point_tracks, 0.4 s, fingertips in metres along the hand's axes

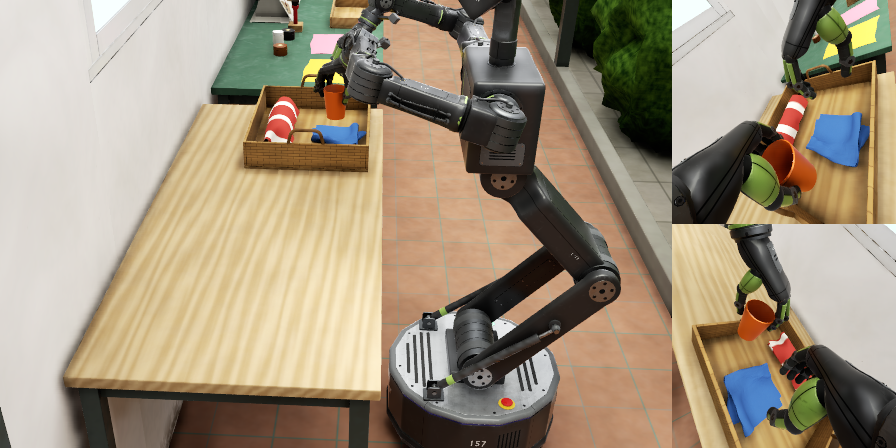R 50 -459 2422, 0 86 51, -87 25 -42, 50, tips 15 14 124, 21 79 125, 4 79 125, -13 80 122, -28 82 109. L 2 -366 2304, -6 82 56, 66 46 -60, 57, tips 14 -12 124, 21 -83 126, 4 -84 126, -12 -79 122, -28 -90 109. Base. Camera 1061, 1 -86 -51
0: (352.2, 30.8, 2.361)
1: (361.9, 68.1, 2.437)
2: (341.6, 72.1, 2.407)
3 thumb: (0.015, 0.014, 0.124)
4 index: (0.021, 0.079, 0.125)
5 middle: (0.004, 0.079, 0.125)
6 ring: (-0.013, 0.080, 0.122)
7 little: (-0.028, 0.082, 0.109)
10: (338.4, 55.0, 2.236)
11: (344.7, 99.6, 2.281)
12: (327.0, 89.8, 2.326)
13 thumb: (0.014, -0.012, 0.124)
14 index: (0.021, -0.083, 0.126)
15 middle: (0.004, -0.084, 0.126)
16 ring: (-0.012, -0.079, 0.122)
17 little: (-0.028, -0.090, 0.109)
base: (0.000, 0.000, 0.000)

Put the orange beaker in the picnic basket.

0: (352.1, 30.9, 2.361)
1: (361.8, 68.2, 2.437)
2: (341.4, 72.2, 2.407)
4 index: (0.021, 0.080, 0.125)
5 middle: (0.004, 0.080, 0.125)
10: (339.1, 78.0, 2.282)
11: (343.3, 120.2, 2.331)
12: (329.2, 112.0, 2.368)
13 thumb: (0.015, -0.023, 0.123)
14 index: (0.021, -0.077, 0.125)
15 middle: (0.004, -0.078, 0.125)
